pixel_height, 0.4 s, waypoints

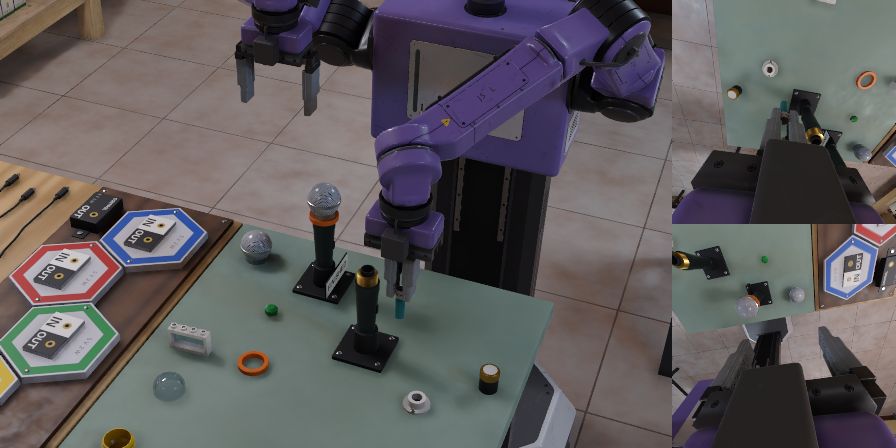R -84 800 1428, 0 100 0, -92 0 38, 94. L 93 935 1143, 0 100 0, -92 0 39, 12. Camera 1118, 0 59 81, 100 0 0

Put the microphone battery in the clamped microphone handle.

R278097318 L368226233500500500488
